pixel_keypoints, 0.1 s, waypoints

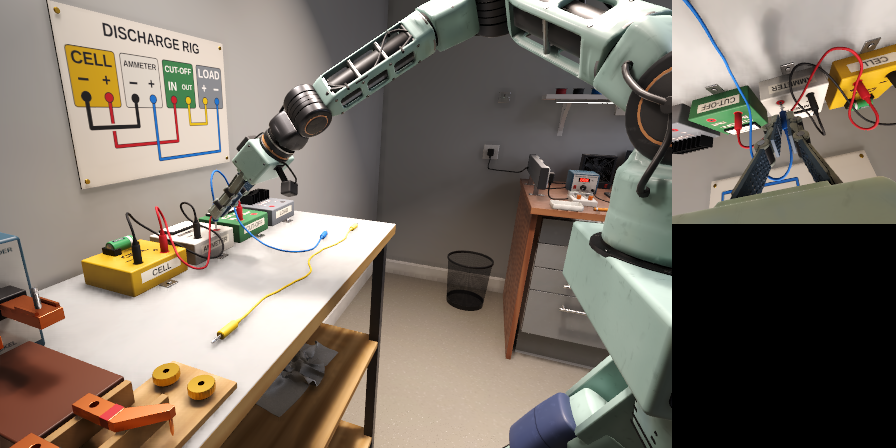R -238 -33 772, -67 58 46, -37 27 -89, 11. Base. Camera 298, 2 -96 -30

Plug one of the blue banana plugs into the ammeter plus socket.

R418424503389478497382481509 B500500500
